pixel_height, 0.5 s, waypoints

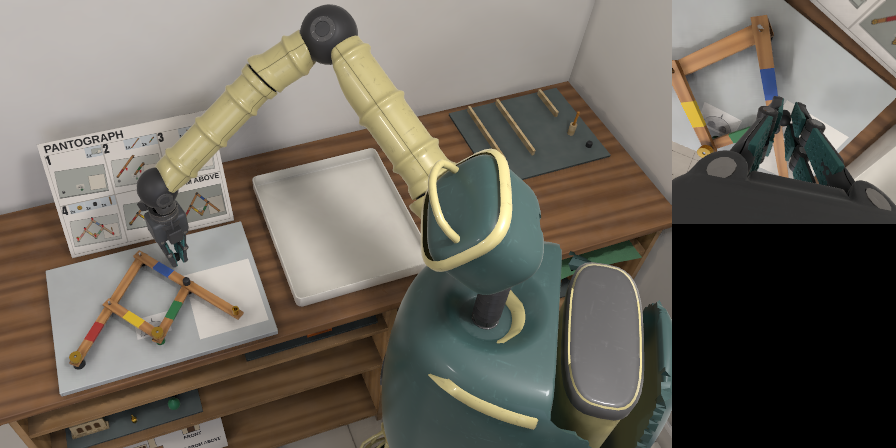R -367 1382 1024, 0 100 0, 83 0 56, 14. Base. Camera 1497, 1 78 63, 100 -1 0

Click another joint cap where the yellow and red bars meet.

R120275104501458501494 B500500500
